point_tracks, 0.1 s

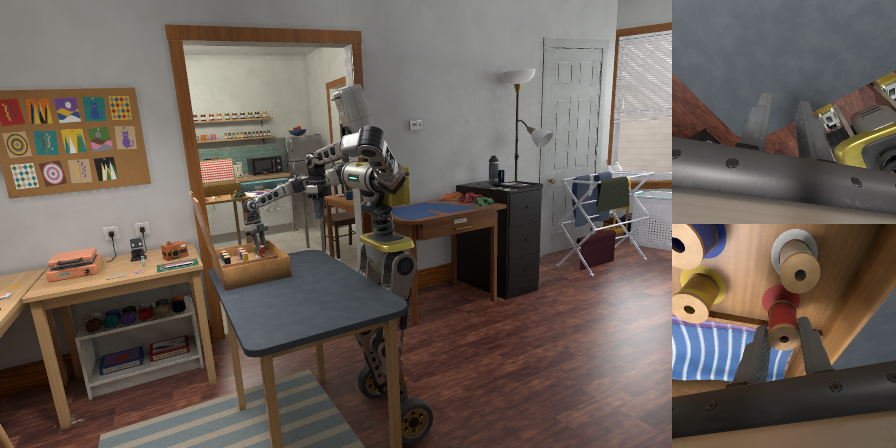R -368 115 2005, 25 96 7, 61 -21 76, 29. L -62 -36 1572, 7 97 22, 36 -23 91, 26. Base. Camera 1416, -7 -97 -21
0: (254.0, 222.8, 1.997)
1: (256.7, 247.5, 1.986)
2: (264.2, 244.9, 2.023)
10: (316.6, 182.9, 1.546)
11: (321.3, 212.5, 1.593)
12: (316.7, 214.9, 1.552)
base: (0.000, 0.000, 0.000)

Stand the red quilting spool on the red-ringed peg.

0: (254.1, 223.7, 1.998)
1: (257.5, 248.2, 1.991)
2: (263.6, 246.1, 2.021)
